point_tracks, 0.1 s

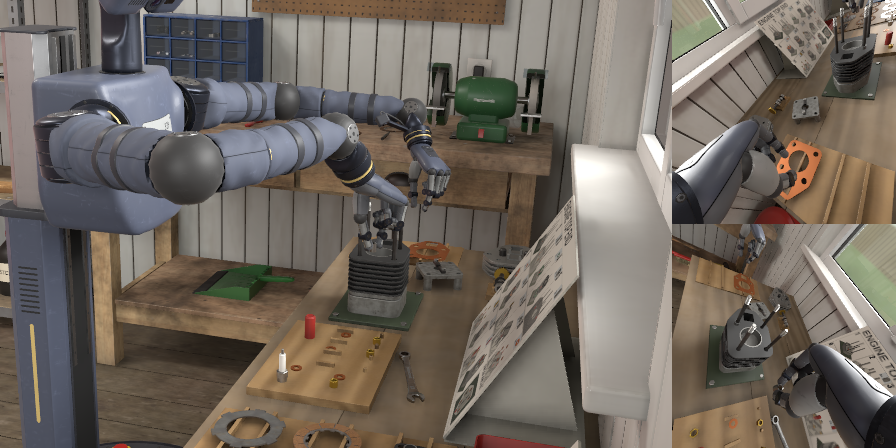R 66 30 1438, -4 96 29, 79 -15 59, 0, tips 15 35 124, 16 57 125, 7 43 68, -10 41 61, -22 41 55. L 190 -46 1909, -19 97 15, -59 -23 77, 10, tips 15 -29 124, 15 -65 126, 6 -43 74, -10 -40 66, -21 -39 60. Base. Camera 608, 4 -96 -29
0: (377.0, 172.4, 1.403)
1: (368.8, 241.7, 1.432)
2: (378.0, 239.8, 1.444)
3: (0.015, 0.035, 0.124)
4: (0.016, 0.057, 0.125)
5: (0.007, 0.043, 0.068)
6: (-0.010, 0.041, 0.061)
7: (-0.022, 0.041, 0.055)
10: (429.6, 150.6, 1.891)
11: (414.5, 201.2, 1.920)
12: (423.3, 204.0, 1.897)
13: (0.015, -0.029, 0.124)
14: (0.015, -0.065, 0.126)
15: (0.006, -0.043, 0.074)
16: (-0.010, -0.040, 0.066)
17: (-0.021, -0.039, 0.060)
base: (0.000, 0.000, 0.000)

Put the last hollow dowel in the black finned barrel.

0: (388.5, 152.7, 1.434)
1: (379.9, 220.7, 1.463)
2: (389.4, 219.4, 1.473)
3: (0.016, 0.040, 0.123)
4: (0.017, 0.052, 0.124)
5: (0.007, 0.043, 0.069)
7: (-0.021, 0.041, 0.055)
10: (429.7, 150.7, 1.891)
11: (414.5, 201.3, 1.920)
12: (423.3, 204.1, 1.897)
